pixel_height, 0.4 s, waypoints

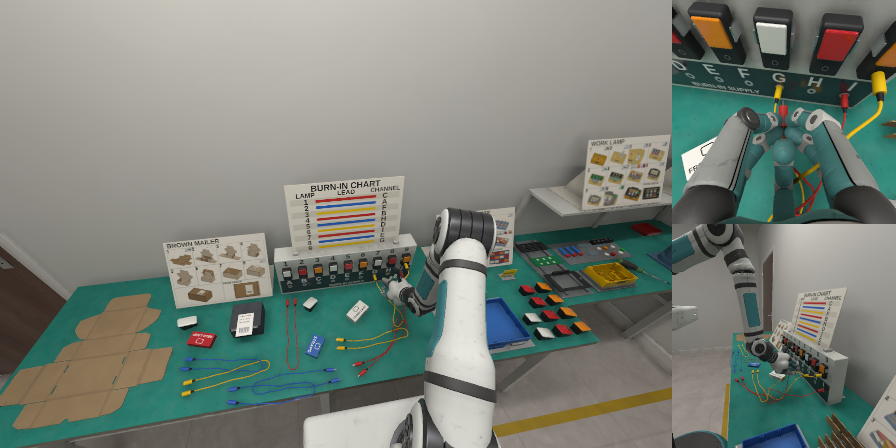R 224 893 653, -24 63 74, 71 63 -31, 14, tips 0 -16 147, 15 -5 147, 6 5 143, 12 -17 93, -8 -4 144. Base. Camera 1010, 0 64 77, 100 0 0

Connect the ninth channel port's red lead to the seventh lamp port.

R385278147500516499497t500500500i500500500m491492492r500499500l511506492 B500500500
